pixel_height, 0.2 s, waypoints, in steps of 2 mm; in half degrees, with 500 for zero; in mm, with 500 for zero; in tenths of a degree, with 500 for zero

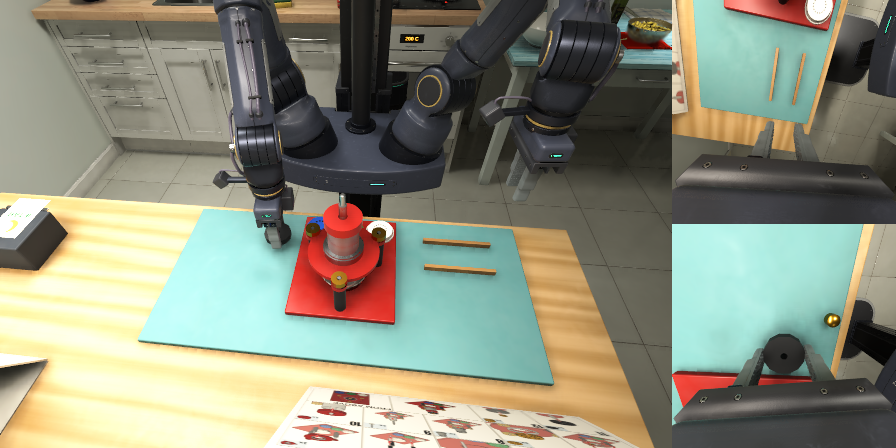R -143 594 533, 0 100 0, -2 0 100, 56. L 296 424 472, 0 100 0, 3 0 100, 28. Base. Camera 1495, -2 73 68, 100 3 0

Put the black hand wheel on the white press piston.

R275219470500494500488 L517185535 B500500500
